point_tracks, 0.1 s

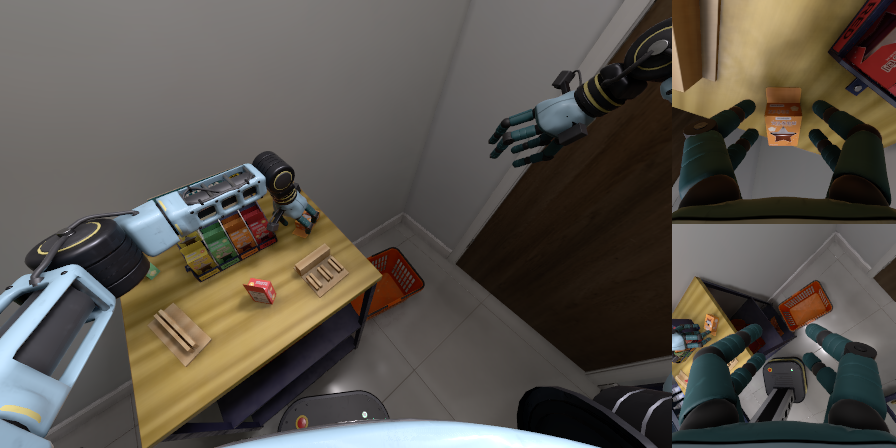R 365 -156 500, -29 29 91, 94 24 22, 44, tips 19 -30 131, 19 30 132, -19 30 131, -19 -30 131. L -108 -8 687, 10 45 89, -91 -31 27, 59, tips 19 37 131, 19 -38 131, -19 -38 131, -19 38 131. Base. Camera 574, 0 -64 -77
0: (575.9, 108.3, 0.391)
1: (494.8, 144.8, 0.493)
2: (518.5, 154.3, 0.508)
3: (0.019, -0.030, 0.131)
4: (0.019, 0.030, 0.132)
5: (-0.019, 0.030, 0.131)
6: (-0.019, -0.030, 0.131)
10: (286.2, 197.7, 0.580)
11: (286.4, 216.1, 0.697)
12: (309.8, 224.5, 0.676)
13: (0.019, 0.037, 0.131)
14: (0.019, -0.038, 0.131)
15: (-0.019, -0.038, 0.131)
16: (-0.019, 0.038, 0.131)
base: (0.000, 0.000, 0.000)

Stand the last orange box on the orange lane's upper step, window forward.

0: (575.8, 108.3, 0.391)
1: (494.6, 144.8, 0.493)
2: (518.6, 154.4, 0.508)
3: (0.019, -0.031, 0.131)
4: (0.019, 0.031, 0.132)
6: (-0.019, -0.031, 0.131)
10: (287.5, 204.2, 0.597)
11: (287.8, 221.2, 0.714)
12: (310.1, 229.3, 0.693)
13: (0.019, 0.036, 0.131)
14: (0.019, -0.037, 0.131)
15: (-0.019, -0.037, 0.131)
16: (-0.019, 0.037, 0.131)
